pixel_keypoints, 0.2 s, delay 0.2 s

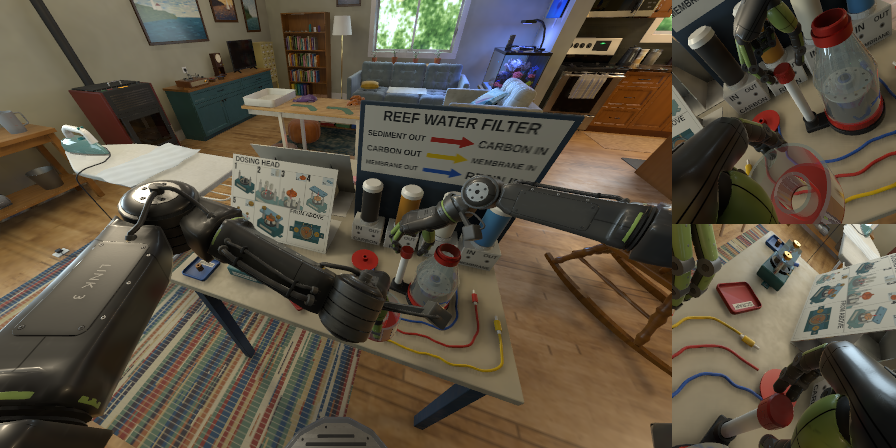R 195 68 597, 1 74 67, -94 -22 26, 40, tips 15 19 124, 23 74 125, 6 74 125, -10 40 66, -21 39 60. L 92 180 470, 17 76 63, -24 65 -72, 84, tips 15 1 124, 24 -98 126, 6 -98 125, -10 -43 56, -22 -42 51. Base. Head 0 42. Camera 627, -1 -75 -66

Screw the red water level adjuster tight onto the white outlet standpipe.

R582485500580532528562542474t500500500i500500500m500500500r500500500l500500500 L539575500540658513544599490t500485501i500508502m500506500r499500501l501500500 B500500500
